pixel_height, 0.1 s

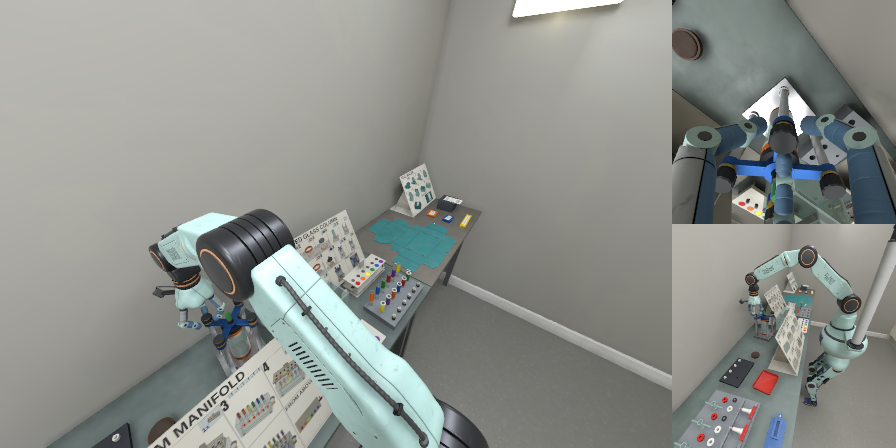R -390 594 422, 0 100 0, 42 0 91, 39, tips 0 -28 146, 24 14 146, -24 14 146. Base. Camera 804, 0 53 85, 100 0 0

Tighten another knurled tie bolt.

R205316209500445500501t500500500i501501500m500500500 B500500500
